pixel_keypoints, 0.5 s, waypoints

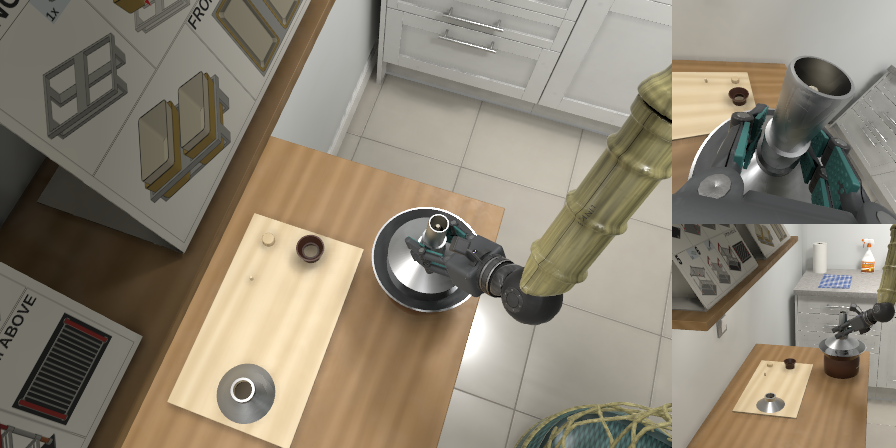R 166 29 1079, -53 -33 78, 75 -61 26, 50. Camera 1196, -2 -41 -91

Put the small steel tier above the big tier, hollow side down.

R640562501573548498611499504
